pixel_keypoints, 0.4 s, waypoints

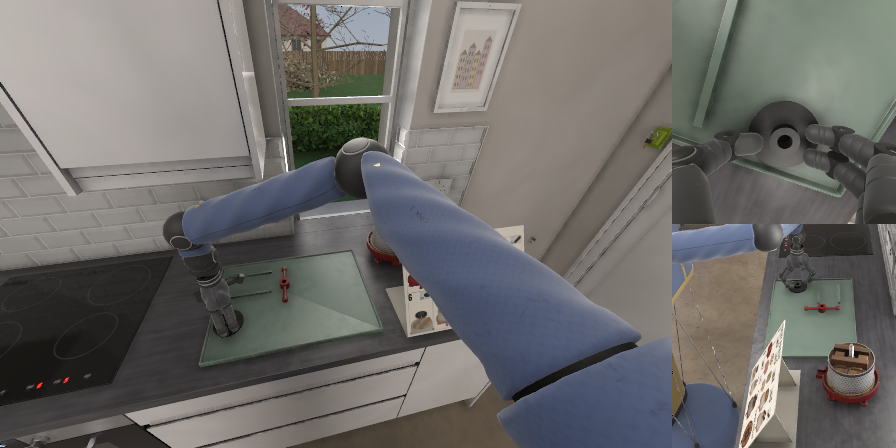R -344 305 768, 1 84 55, 52 46 -72, 46, tips 0 -35 159, 15 33 160, -15 33 160. Base. Camera 1626, 0 -81 -58

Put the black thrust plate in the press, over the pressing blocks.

R382607506389631510394657501t500500500i500500500m500500500 B500500500
